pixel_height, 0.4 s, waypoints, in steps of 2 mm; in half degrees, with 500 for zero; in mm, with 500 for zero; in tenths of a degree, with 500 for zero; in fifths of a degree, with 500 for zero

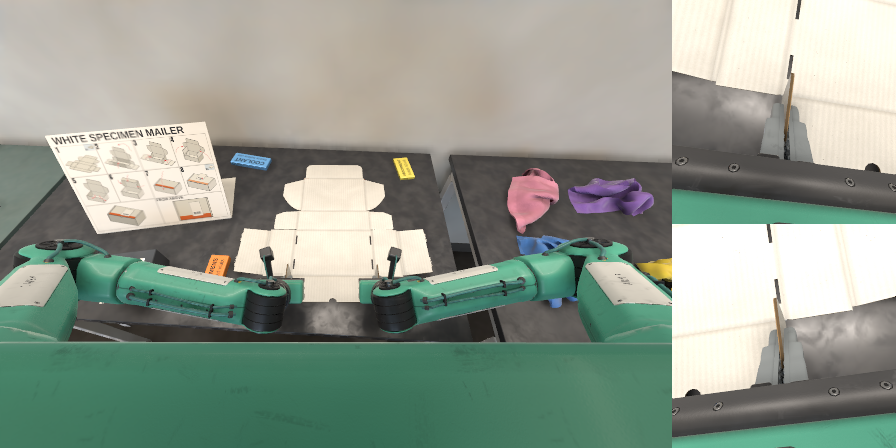R 110 648 268, 2 81 59, 100 -2 0, 2. L -129 645 268, 1 81 59, 100 0 -1, 2. Base. Head 0 55. Camera 1499, 0 82 57, 100 0 0

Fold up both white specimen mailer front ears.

R376270430454500500498 L287270430454500501498 B500500500 E500500
